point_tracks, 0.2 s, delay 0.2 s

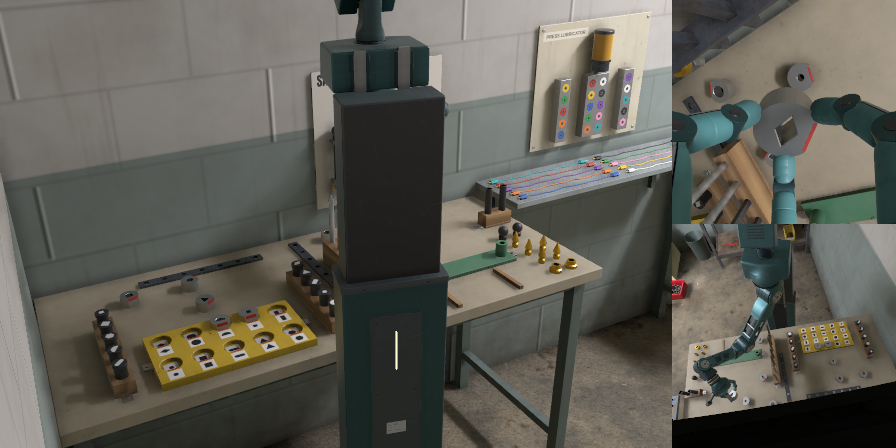R 173 -182 2180, -23 79 57, 80 49 -35, 43, tips 0 -28 152, 27 16 152, -26 15 152. Base. Camera 990, -3 -91 -42
0: (402.5, 129.9, 2.111)
1: (382.9, 159.0, 2.190)
2: (400.0, 168.4, 2.169)
3: (0.000, -0.028, 0.152)
4: (0.027, 0.016, 0.152)
5: (-0.026, 0.015, 0.152)
base: (0.000, 0.000, 0.000)

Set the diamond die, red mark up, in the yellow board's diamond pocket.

0: (376.7, 103.1, 2.041)
1: (353.7, 132.3, 2.115)
2: (368.4, 138.9, 2.117)
3: (0.000, -0.002, 0.140)
4: (-0.005, -0.001, 0.135)
5: (0.006, -0.001, 0.135)
